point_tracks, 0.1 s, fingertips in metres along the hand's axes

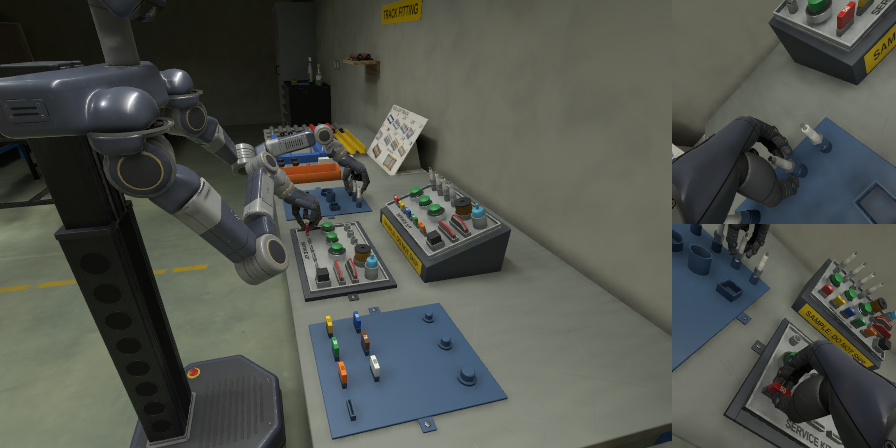R -90 4 1077, 3 88 47, 97 -15 21, 4, tips 15 37 124, 23 56 125, 5 55 125, -10 43 56, -22 42 51. L 73 -129 1303, 2 88 47, -100 1 2, 27, tips 15 -26 124, 23 -68 125, 6 -68 125, -10 -41 66, -21 -39 59. Base. Camera 544, -1 -88 -47
0: (303.3, 188.7, 1.020)
1: (302.5, 225.0, 1.074)
2: (310.0, 223.8, 1.079)
3 thumb: (0.015, 0.037, 0.124)
4 index: (0.023, 0.056, 0.125)
5 middle: (0.005, 0.055, 0.125)
6 ring: (-0.010, 0.043, 0.056)
7 little: (-0.022, 0.042, 0.051)
10: (354.5, 158.2, 1.247)
11: (347.9, 189.1, 1.304)
12: (360.5, 188.9, 1.303)
13 thumb: (0.015, -0.026, 0.124)
14 index: (0.023, -0.068, 0.125)
15 middle: (0.006, -0.068, 0.125)
16 ring: (-0.010, -0.041, 0.066)
17 little: (-0.021, -0.039, 0.059)
base: (0.000, 0.000, 0.000)

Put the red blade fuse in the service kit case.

0: (303.3, 189.2, 1.021)
1: (303.1, 225.3, 1.075)
2: (309.4, 224.4, 1.080)
3 thumb: (0.015, 0.052, 0.118)
4 index: (0.022, 0.048, 0.122)
5 middle: (0.005, 0.046, 0.121)
6 ring: (-0.011, 0.042, 0.056)
7 little: (-0.021, 0.042, 0.051)
10: (354.5, 159.3, 1.249)
11: (347.6, 190.1, 1.306)
12: (360.8, 189.9, 1.305)
13 thumb: (0.015, -0.023, 0.124)
14 index: (0.023, -0.069, 0.125)
15 middle: (0.006, -0.070, 0.126)
16 ring: (-0.010, -0.041, 0.067)
17 little: (-0.021, -0.039, 0.060)
